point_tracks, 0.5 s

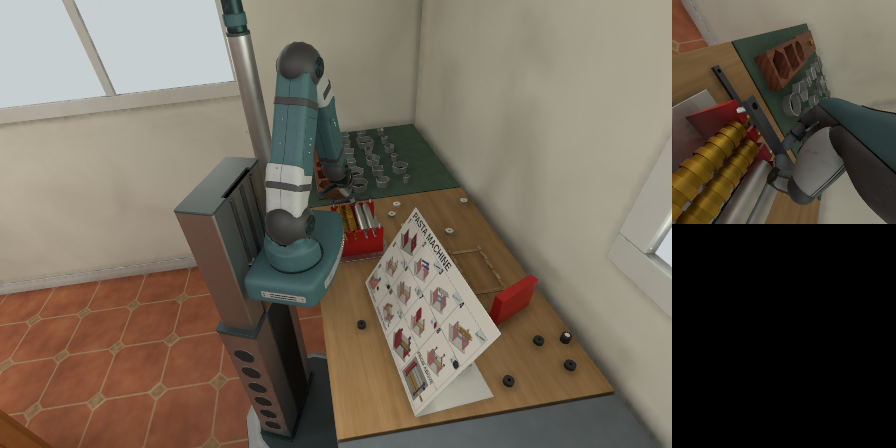R 64 -84 1292, 47 68 57, -14 -57 81, 3, tips 18 34 106, 18 58 108, 6 46 62. Base. Camera 865, -8 -78 -62
0: (337.3, 174.1, 1.224)
1: (353.4, 201.1, 1.283)
2: (352.2, 197.8, 1.301)
3: (0.018, 0.034, 0.106)
4: (0.018, 0.058, 0.108)
5: (0.006, 0.046, 0.062)
base: (0.000, 0.000, 0.000)

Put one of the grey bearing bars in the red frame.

0: (337.3, 174.5, 1.225)
1: (353.3, 201.3, 1.285)
2: (352.3, 198.4, 1.301)
3: (0.018, 0.038, 0.104)
4: (0.019, 0.053, 0.105)
